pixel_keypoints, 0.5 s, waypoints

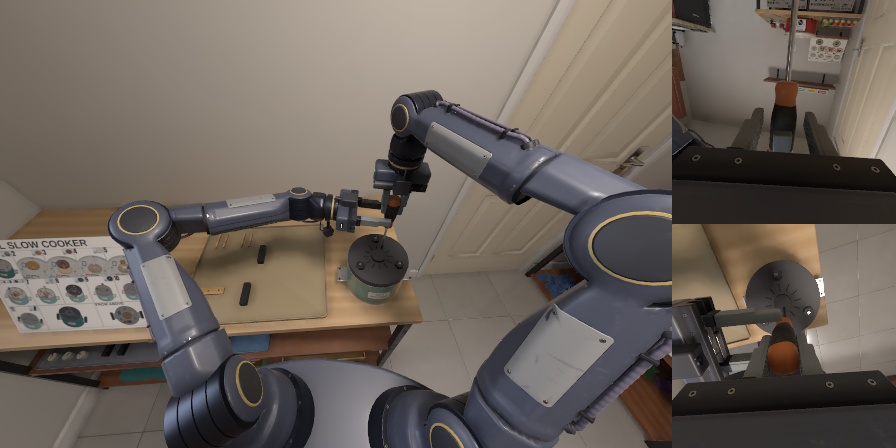R 138 -39 553, -1 68 73, 99 9 -7, 28. L 125 -25 570, 99 12 -4, 11 -73 67, 48. Base. Camera 1593, 0 -68 -74

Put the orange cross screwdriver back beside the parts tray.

R566412500547474499562477500 L505477499551476485552494515 B500500500
